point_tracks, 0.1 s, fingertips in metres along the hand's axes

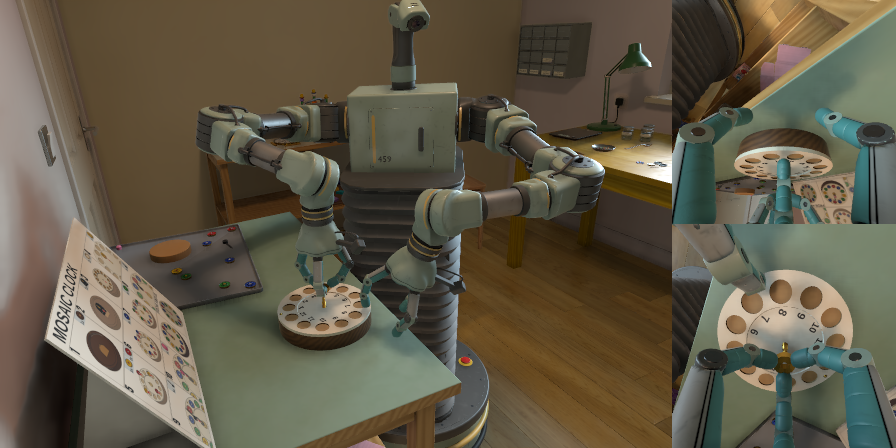R -26 131 956, 6 92 39, -91 21 -36, 18, tips 0 -16 132, 15 8 132, -14 8 132. L 105 173 930, -33 82 47, 21 55 -81, 80, tips 0 48 147, 42 -24 147, -41 -24 147. Base. Camera 1368, -6 -92 -39
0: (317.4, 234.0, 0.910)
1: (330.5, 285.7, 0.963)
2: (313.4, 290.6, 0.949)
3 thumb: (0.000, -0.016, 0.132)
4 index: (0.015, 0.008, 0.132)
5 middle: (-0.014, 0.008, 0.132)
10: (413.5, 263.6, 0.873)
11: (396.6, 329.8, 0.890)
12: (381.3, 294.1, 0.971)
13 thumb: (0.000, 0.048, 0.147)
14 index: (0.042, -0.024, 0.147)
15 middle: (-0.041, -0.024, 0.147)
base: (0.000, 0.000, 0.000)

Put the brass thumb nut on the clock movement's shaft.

0: (317.3, 235.5, 0.911)
1: (327.1, 288.0, 0.962)
2: (316.7, 291.0, 0.954)
3 thumb: (0.000, -0.007, 0.126)
4 index: (-0.001, 0.001, 0.121)
5 middle: (0.000, -0.001, 0.121)
10: (413.4, 263.7, 0.873)
11: (396.6, 330.0, 0.889)
12: (381.3, 294.1, 0.971)
13 thumb: (0.000, 0.048, 0.146)
14 index: (0.041, -0.024, 0.147)
